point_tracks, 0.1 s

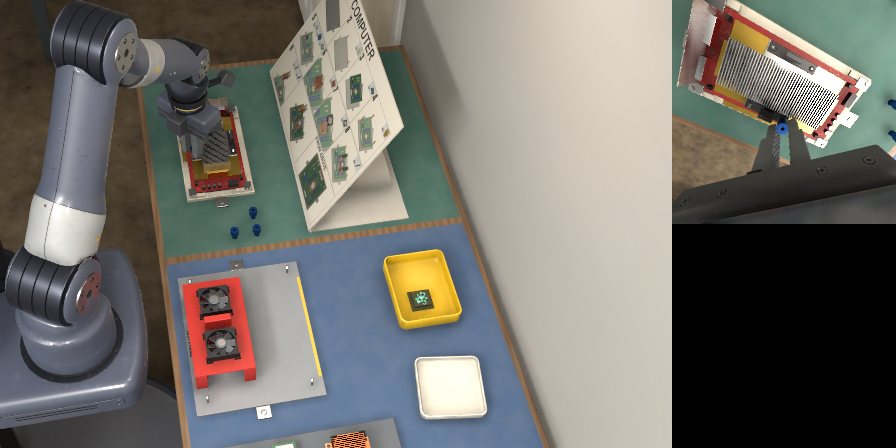R -270 -144 1823, -6 60 80, 82 48 -30, 14. Base. Camera 2269, 6 -59 -80
0: (187.5, 102.3, 1.727)
1: (184.5, 142.6, 1.828)
2: (198.5, 150.8, 1.818)
base: (0.000, 0.000, 0.000)

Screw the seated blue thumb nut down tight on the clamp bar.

0: (187.0, 101.4, 1.727)
1: (181.7, 139.4, 1.831)
2: (200.4, 152.6, 1.814)
